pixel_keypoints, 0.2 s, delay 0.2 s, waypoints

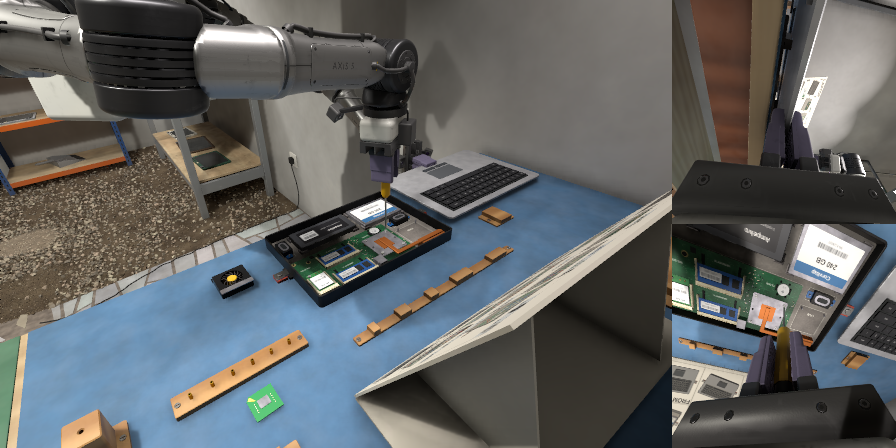R 86 -91 624, 7 84 54, 44 -51 74, 16. L 244 -154 942, 55 42 -72, -6 -84 -54, 5. Base. Camera 406, -7 -84 -54

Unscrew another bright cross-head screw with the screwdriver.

R549316503544422517553418488 L560393500591407502590416497 B500500500
